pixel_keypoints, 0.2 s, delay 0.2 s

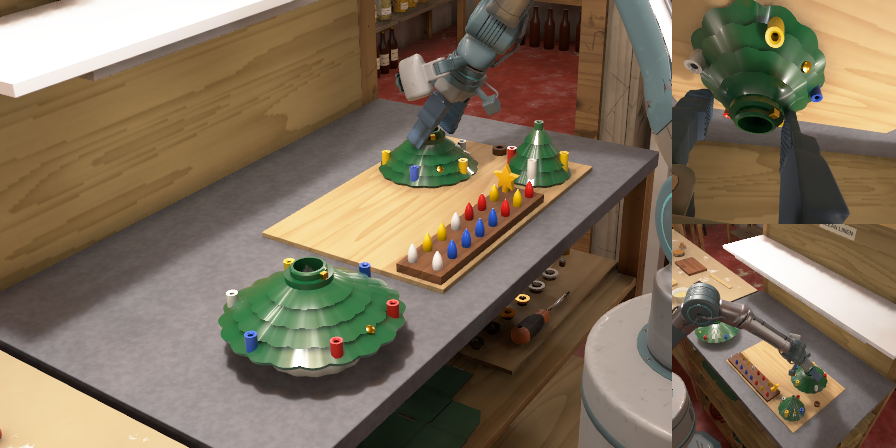R 144 -150 1648, -45 68 58, -61 25 -75, 79. Camera 690, -6 -89 -45

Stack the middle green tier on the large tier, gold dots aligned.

R617293500589367489574375513
